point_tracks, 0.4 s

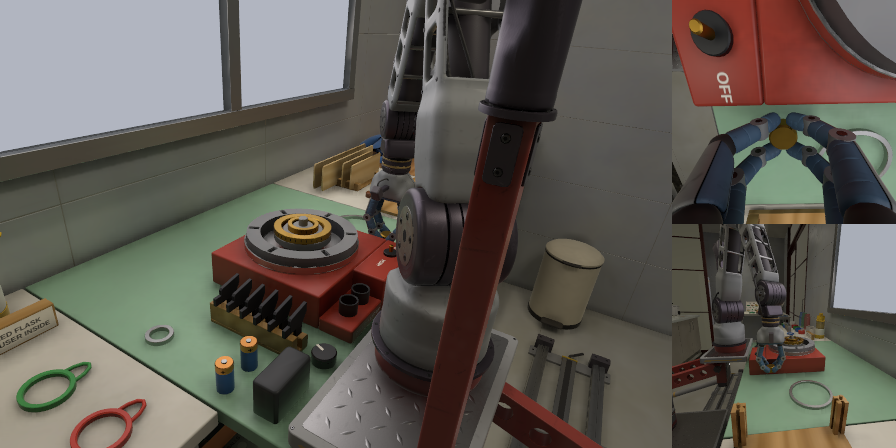R 113 24 961, -6 90 43, -86 -27 44, 5, tips 19 -11 145, 18 10 146, -18 9 145, -18 -11 145. Base. Camera 486, 6 -90 -43
0: (392.9, 182.5, 0.909)
1: (391.5, 235.5, 0.955)
2: (381.1, 232.3, 0.966)
3: (0.019, -0.011, 0.145)
4: (0.018, 0.010, 0.146)
5: (-0.018, 0.009, 0.145)
6: (-0.018, -0.011, 0.145)
base: (0.000, 0.000, 0.000)

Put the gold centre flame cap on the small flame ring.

0: (385.6, 154.2, 0.870)
1: (383.7, 210.1, 0.920)
2: (374.4, 208.4, 0.925)
3: (0.018, -0.005, 0.143)
4: (0.018, -0.001, 0.141)
5: (-0.018, 0.001, 0.141)
6: (-0.018, 0.000, 0.141)
